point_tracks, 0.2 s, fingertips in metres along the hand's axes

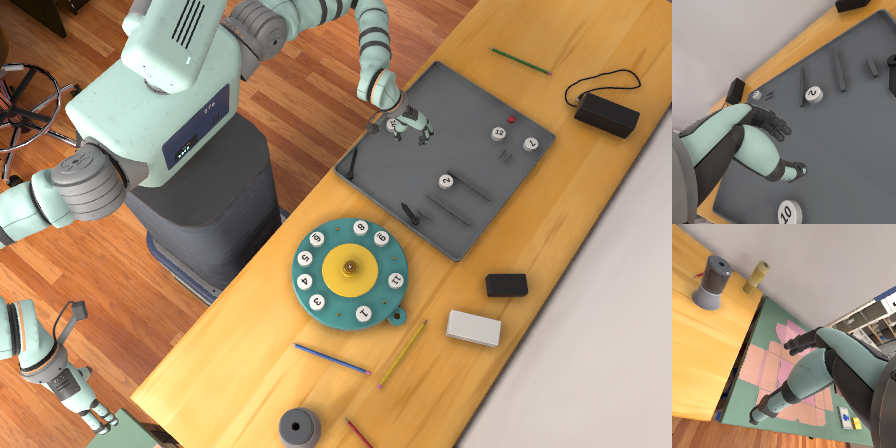R -393 286 892, 0 39 92, 54 78 -33, 81, tips 13 -10 103, 18 89 104, 3 90 105. L 181 -207 1310, -1 40 92, -100 -9 3, 41, tips 12 -12 105, 20 -66 105, 5 -66 105. Base. Camera 1198, 1 -39 -92
0: (64.5, 387.8, 0.782)
1: (86.3, 369.4, 0.909)
2: (110.1, 423.0, 0.876)
3 thumb: (0.013, -0.010, 0.103)
4 index: (0.018, 0.089, 0.104)
5 middle: (0.003, 0.090, 0.105)
10: (416.6, 108.7, 1.200)
11: (396.9, 136.9, 1.311)
12: (422.0, 139.1, 1.309)
13 thumb: (0.012, -0.012, 0.105)
14 index: (0.020, -0.066, 0.105)
15 middle: (0.005, -0.066, 0.105)
base: (0.000, 0.000, 0.000)

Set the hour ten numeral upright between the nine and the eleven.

0: (64.3, 387.8, 0.782)
1: (86.2, 369.4, 0.909)
2: (110.0, 423.0, 0.876)
10: (411.1, 96.2, 1.213)
11: (392.1, 127.8, 1.321)
12: (416.3, 123.9, 1.327)
14 index: (0.021, -0.066, 0.105)
